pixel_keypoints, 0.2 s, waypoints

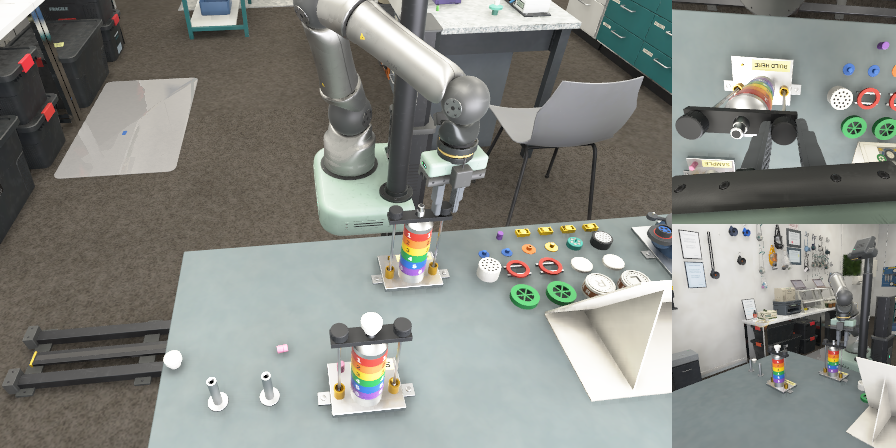R 211 -34 924, 0 75 66, 97 -17 18, 25. Camera 789, 0 -75 -66

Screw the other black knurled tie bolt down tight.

R617394500602471507613472494
